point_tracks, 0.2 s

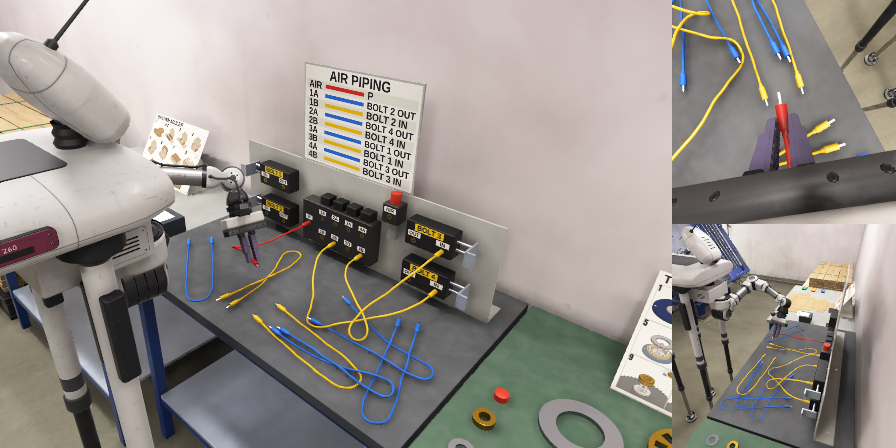R -230 94 1349, 25 97 4, -81 23 -53, 12. Base. Camera 1705, 4 -89 -46
0: (240.4, 214.8, 1.344)
1: (256.8, 255.3, 1.357)
2: (246.5, 258.4, 1.341)
base: (0.000, 0.000, 0.000)

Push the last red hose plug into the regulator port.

0: (249.0, 211.7, 1.315)
1: (267.5, 251.7, 1.334)
2: (261.9, 254.4, 1.321)
